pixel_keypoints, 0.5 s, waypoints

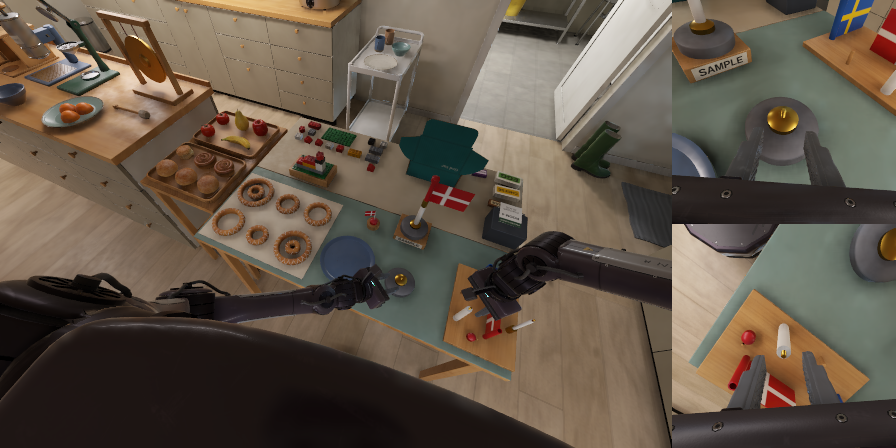R 375 218 690, 0 56 83, -32 -78 53, 36. L 172 188 816, 74 1 67, 44 74 -50, 40. Base. Camera 844, 0 -56 -83

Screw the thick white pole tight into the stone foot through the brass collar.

R650607568635641560624613557 L528595500 B500500500
